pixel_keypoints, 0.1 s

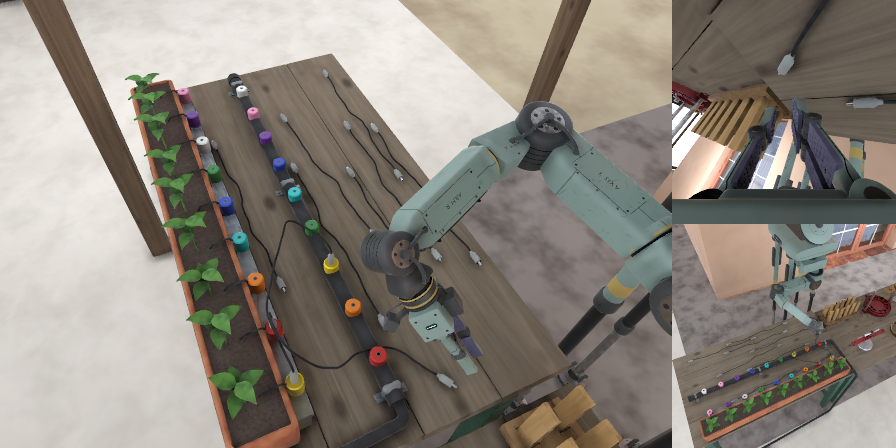R 222 226 813, 57 75 34, 15 -50 85, 20. Base. Camera 841, 0 -63 -78

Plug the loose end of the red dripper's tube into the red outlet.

R604640476628720508628690501 B500500500
